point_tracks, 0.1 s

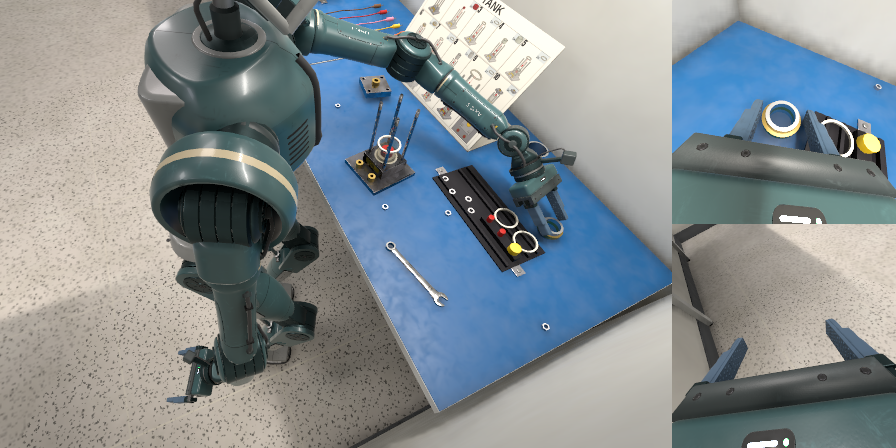R -436 419 988, -86 27 42, 1 -84 55, 110. L 494 -3 812, 49 86 11, -78 49 -38, 58. Base. Camera 1568, 9 -54 -84
0: (208.3, 370.5, 0.937)
1: (171.2, 400.7, 0.952)
2: (183.0, 350.3, 1.023)
10: (529.6, 175.1, 0.798)
11: (542.7, 230.1, 0.797)
12: (561.4, 213.2, 0.827)
base: (0.000, 0.000, 0.000)

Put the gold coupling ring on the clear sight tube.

0: (208.3, 370.6, 0.937)
1: (171.2, 400.8, 0.952)
2: (183.0, 350.4, 1.023)
10: (529.5, 175.2, 0.798)
11: (542.9, 230.1, 0.797)
12: (561.5, 213.1, 0.827)
